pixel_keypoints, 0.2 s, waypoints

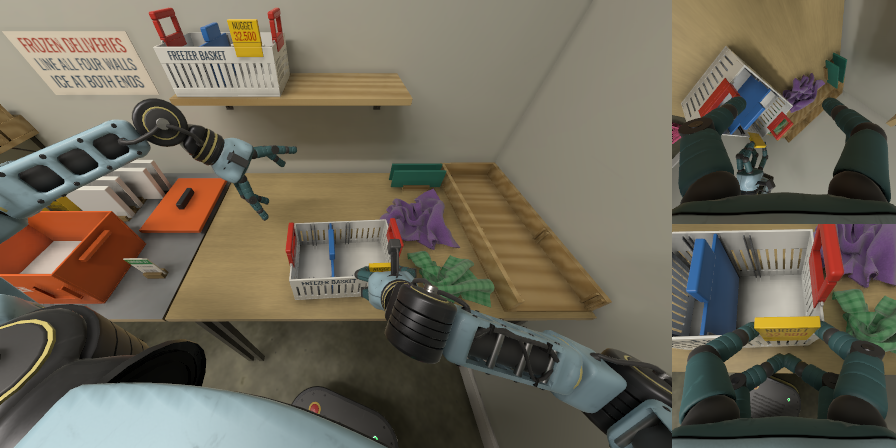R 99 118 487, 0 1 100, 100 -3 0, 52, tips 19 -31 129, 19 37 131, -19 5 123, -19 -4 123. L -137 -95 510, 62 29 73, 38 -92 3, 79, tips 18 48 131, 19 -47 131, -19 -81 124, -19 80 124. Base. Head 20 48. Camera 568, 0 -67 -75

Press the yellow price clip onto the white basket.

R559604494531579496557579495t500546476i500435452m500466469r500534469 L387397498447409498431464499t500500500i500500500m500500500r500500500 B500500500 E500500
